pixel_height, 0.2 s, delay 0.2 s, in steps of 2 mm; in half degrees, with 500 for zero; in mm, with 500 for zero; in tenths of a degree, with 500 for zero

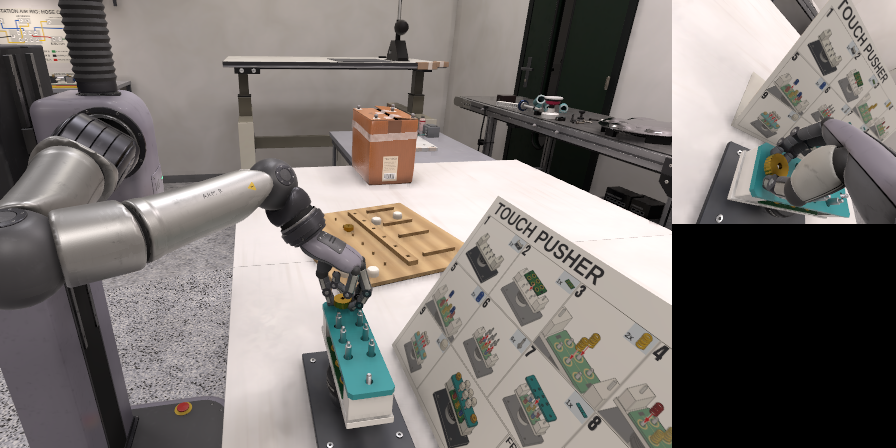R 15 357 548, 1 100 0, 97 -1 -24, 18, tips 10 24 104, 20 54 105, 5 56 105, -9 36 47. Base. Camera 1220, 1 39 92, 100 -2 0

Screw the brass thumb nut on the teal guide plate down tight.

R341299431500500501508t498496500i501505500m501505500r500500500 B500500500
